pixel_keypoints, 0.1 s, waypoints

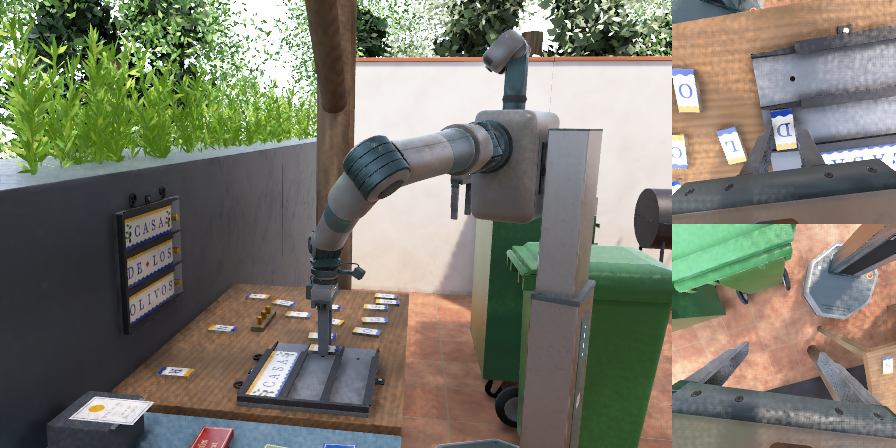R 478 -38 2078, -2 98 18, -56 14 -82, 128. L -28 303 1350, -1 98 18, -14 18 -97, 37. Base. Camera 1367, 1 -98 -18

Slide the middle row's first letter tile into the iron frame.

R625437500630480500616487500 L487614487486687500488681474 B499500500
